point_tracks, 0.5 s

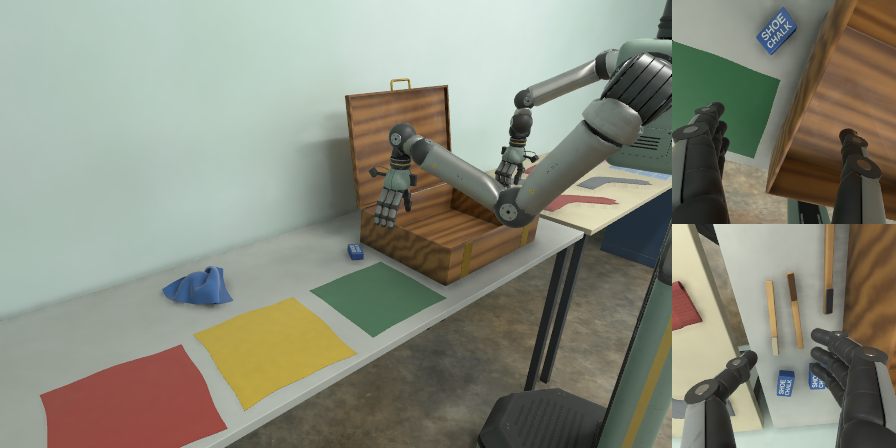R 676 -160 1746, -2 91 40, -81 22 -54, 62, tips 0 -40 145, 23 39 146, 0 39 146, -23 39 146. L 181 -29 1345, -2 91 40, 58 -32 75, 126, tips 0 76 145, 23 -74 147, 0 -74 147, -23 -74 147. Base. Camera 684, 2 -91 -41
0: (514.8, 151.5, 1.698)
1: (515.4, 180.0, 1.768)
2: (502.8, 183.5, 1.724)
3: (0.000, -0.040, 0.145)
4: (0.023, 0.039, 0.146)
5: (0.000, 0.039, 0.146)
6: (-0.023, 0.039, 0.146)
10: (398.5, 174.8, 1.297)
11: (406.9, 206.2, 1.400)
12: (383.2, 221.0, 1.291)
13: (0.000, 0.076, 0.145)
14: (0.023, -0.074, 0.147)
15: (0.000, -0.074, 0.147)
16: (-0.023, -0.074, 0.147)
base: (0.000, 0.000, 0.000)

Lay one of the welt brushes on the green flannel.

0: (514.5, 162.4, 1.723)
1: (513.5, 190.7, 1.787)
2: (504.0, 193.4, 1.754)
3: (0.000, -0.031, 0.145)
4: (0.023, 0.029, 0.146)
5: (0.000, 0.029, 0.146)
6: (-0.023, 0.029, 0.146)
10: (398.5, 174.9, 1.297)
11: (406.9, 206.2, 1.400)
12: (383.2, 221.0, 1.291)
